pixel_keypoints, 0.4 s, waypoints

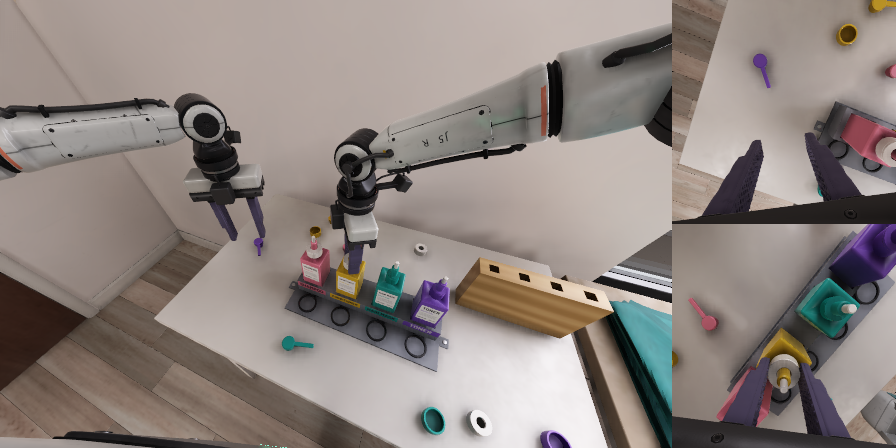R 36 83 511, 0 71 70, 14 70 -70, 37. L -209 20 530, 0 71 71, 99 -10 9, 54. Base. Camera 586, 0 -71 -71

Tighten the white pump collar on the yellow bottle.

R518497501515535507513571493 L395450500 B500500500
